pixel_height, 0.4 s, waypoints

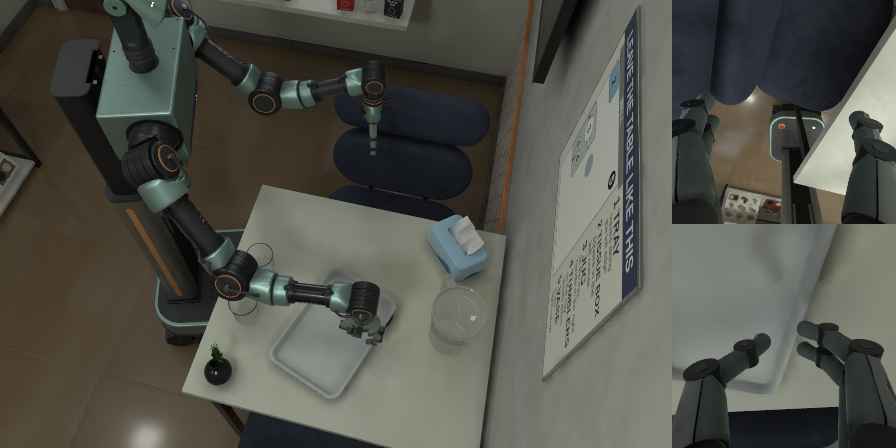R 48 1490 540, 0 100 0, 96 0 -27, 25, tips 0 -22 144, 12 20 145, -12 20 145. L 89 1407 1165, 0 100 0, 5 0 -100, 126, tips 0 75 145, 12 -74 147, -12 -74 147. Base. Camera 1580, -1 86 51, 100 1 0

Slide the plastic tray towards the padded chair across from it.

R365341079500534501513t500493502i500507502m500507502 L370132172500500500500
